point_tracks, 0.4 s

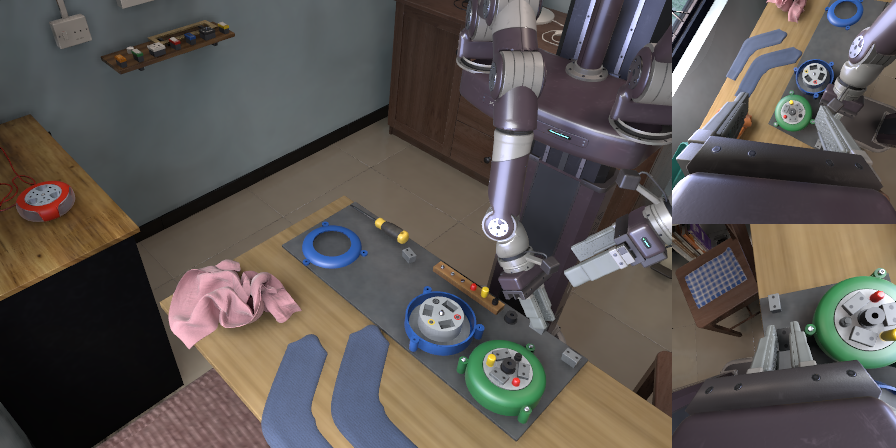R 419 192 1113, 43 89 17, -74 45 -50, 20. L 390 62 877, -67 48 56, 46 -32 83, 94. Base. Camera 976, 0 -75 -67
0: (519.5, 266.2, 1.092)
1: (546.8, 312.5, 1.122)
2: (536.0, 323.1, 1.103)
10: (653.4, 226.3, 0.810)
11: (581.5, 248.9, 0.924)
12: (574.8, 276.2, 0.830)
base: (0.000, 0.000, 0.000)

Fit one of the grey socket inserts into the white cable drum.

0: (469.8, 246.9, 1.104)
1: (496.8, 294.3, 1.132)
2: (488.2, 302.0, 1.117)
10: (652.9, 226.3, 0.810)
11: (581.1, 249.0, 0.924)
12: (574.3, 276.2, 0.830)
